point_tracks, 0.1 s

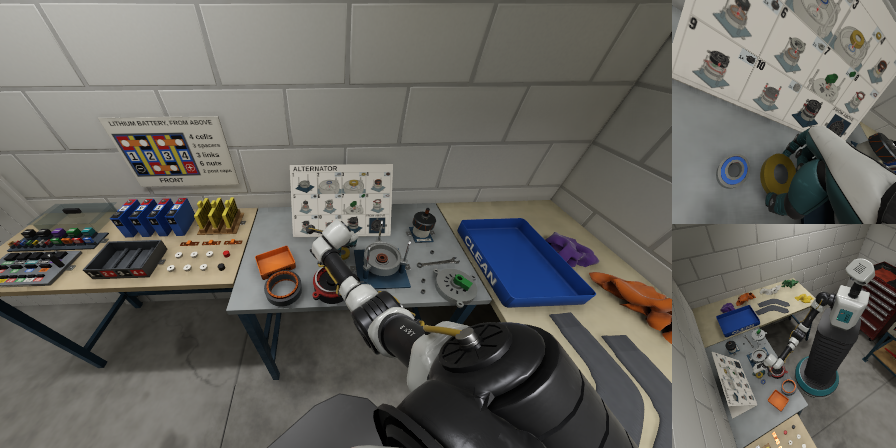R 24 108 948, 0 75 66, 31 -63 71, 36, tips 15 12 125, 15 80 125, 6 45 62, -10 42 56, -22 42 51. Base. Head -37 41. Camera 733, 0 -75 -66
0: (341.5, 227.8, 0.868)
1: (338.9, 255.5, 0.928)
2: (343.1, 245.3, 0.968)
3: (0.015, 0.012, 0.125)
4: (0.015, 0.080, 0.125)
5: (0.006, 0.045, 0.062)
6: (-0.010, 0.042, 0.056)
7: (-0.022, 0.042, 0.051)
base: (0.000, 0.000, 0.000)
head: (-0.647, 0.722)

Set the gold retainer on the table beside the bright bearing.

0: (341.9, 229.7, 0.873)
1: (339.8, 255.5, 0.938)
2: (342.8, 248.1, 0.967)
3: (0.016, 0.029, 0.122)
4: (0.017, 0.063, 0.123)
5: (0.006, 0.044, 0.063)
6: (-0.011, 0.042, 0.057)
